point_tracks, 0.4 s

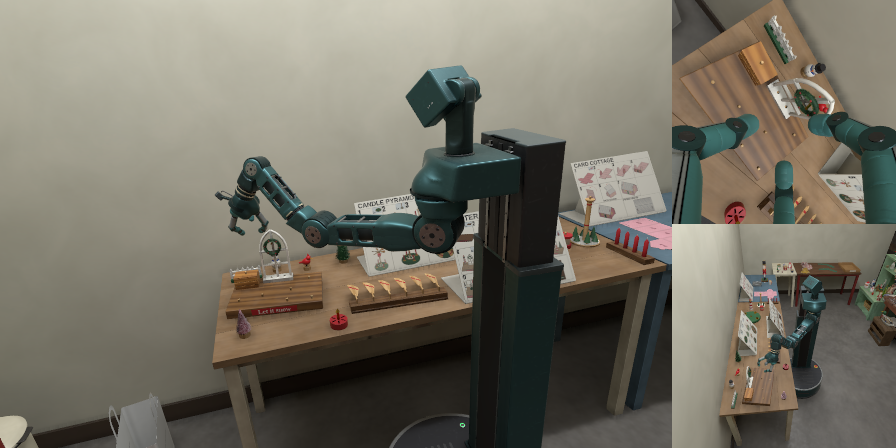R -284 8 1349, 2 60 80, 78 -51 36, 52, tips 0 -35 152, 30 17 152, -30 17 152. Base. Camera 783, -10 -93 -36
0: (243.2, 202.5, 1.252)
1: (241.1, 230.9, 1.336)
2: (259.6, 219.9, 1.362)
3: (0.000, -0.035, 0.152)
4: (0.030, 0.017, 0.152)
5: (-0.030, 0.017, 0.152)
base: (0.000, 0.000, 0.000)

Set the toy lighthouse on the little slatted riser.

0: (243.2, 202.4, 1.253)
1: (241.0, 230.8, 1.336)
2: (259.7, 219.7, 1.362)
base: (-0.118, -0.007, 0.125)
